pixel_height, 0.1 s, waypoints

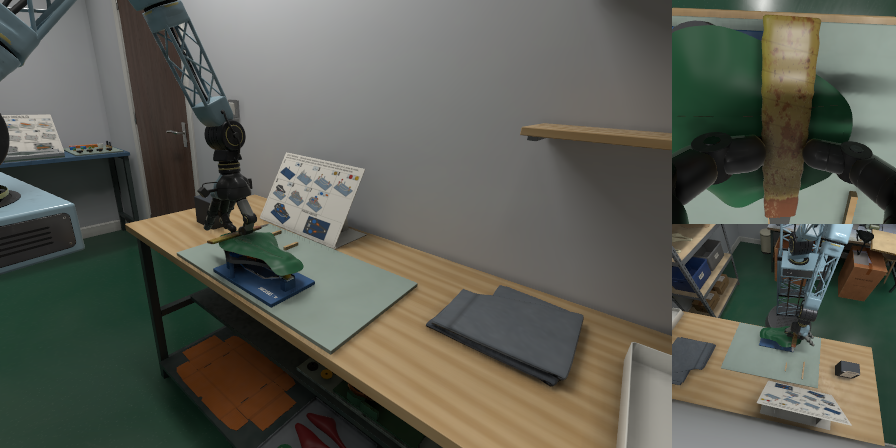R -273 399 940, 9 99 -8, -75 12 65, 26, tips 0 -25 157, 30 118 163, 0 24 160, -30 127 155. Base. Camera 514, 1 36 93, 100 -4 0

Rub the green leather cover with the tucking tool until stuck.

R237232115499500500484t500506498i500504497m500487495r500499501 B500500500
